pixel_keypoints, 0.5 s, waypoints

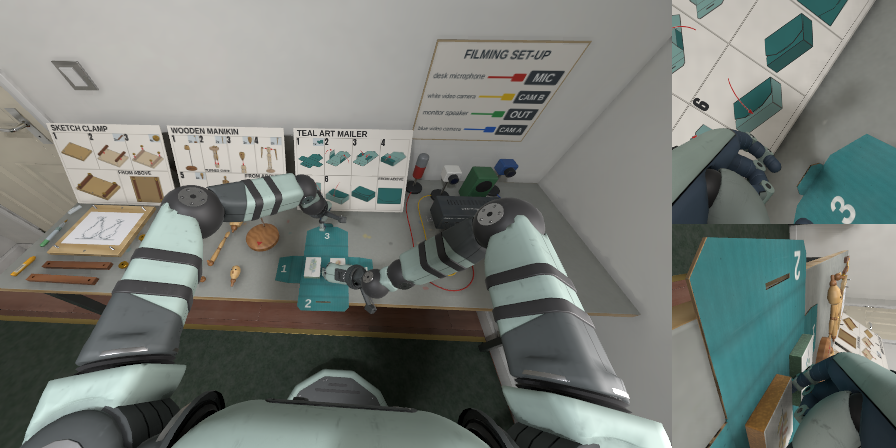R 2 151 723, 1 -2 100, -100 -4 1, 48, tips 7 -2 104, 10 81 105, 5 36 62, -8 34 54. L -35 -5 777, -1 69 73, -18 71 -68, 30, tips 13 -10 91, 13 -68 92, 5 -36 63, -8 -34 56. Base. Camera 666, 0 -63 -78

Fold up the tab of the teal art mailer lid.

R499584510509570508491569509t506501501i503499501m500500500r500500500 L489467579488511572491496569t500500500i500500500m500500500r500500500 B500500500
